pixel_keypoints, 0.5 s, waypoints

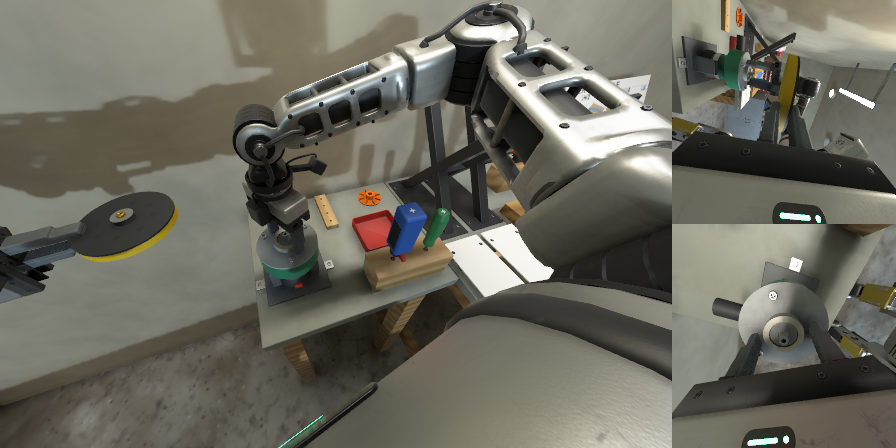R -100 26 445, 0 67 74, 75 49 -44, 67. L -353 18 308, 90 -32 29, 0 -67 -74, 13. Base. Head -30 48. Camera 501, 0 -67 -74

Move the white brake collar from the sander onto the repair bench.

R437449503441510484457527525 L133567500238511516250525484 B500500500
